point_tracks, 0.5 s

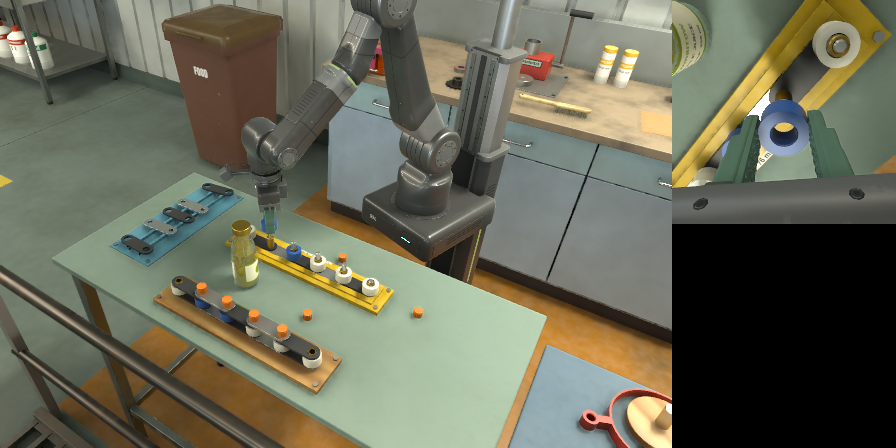R -159 -2 1212, -3 79 61, -22 -60 77, 35. Base. Camera 1689, 3 -80 -61
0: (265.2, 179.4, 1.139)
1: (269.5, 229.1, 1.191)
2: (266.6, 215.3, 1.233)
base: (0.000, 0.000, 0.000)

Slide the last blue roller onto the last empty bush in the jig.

0: (265.8, 186.9, 1.152)
1: (269.1, 231.3, 1.217)
2: (268.1, 226.2, 1.232)
